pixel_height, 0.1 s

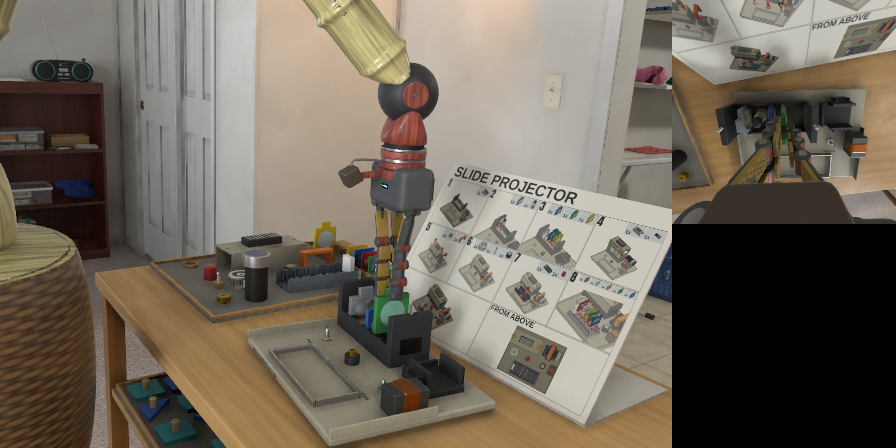R 98 318 907, -1 100 1, 44 1 -90, 7. Base. Camera 435, 1 24 97, 100 -5 0

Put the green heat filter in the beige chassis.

R391288111500500500493 B500500500
